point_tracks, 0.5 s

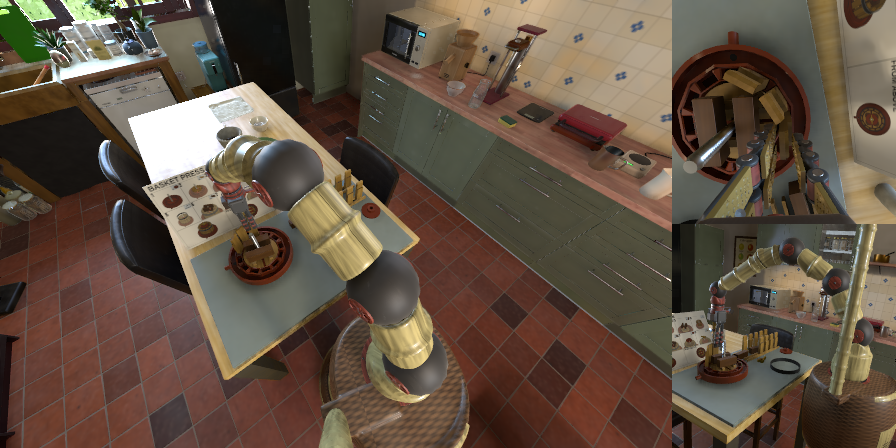R -336 -4 908, -1 56 83, -41 -76 51, 19. Base. Camera 911, 0 -57 -82
0: (238.5, 202.5, 0.808)
1: (249.9, 225.8, 0.898)
2: (247.7, 218.2, 0.918)
base: (0.000, 0.000, 0.000)

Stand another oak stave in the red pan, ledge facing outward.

0: (237.4, 195.6, 0.785)
1: (249.3, 220.1, 0.875)
2: (247.0, 212.5, 0.895)
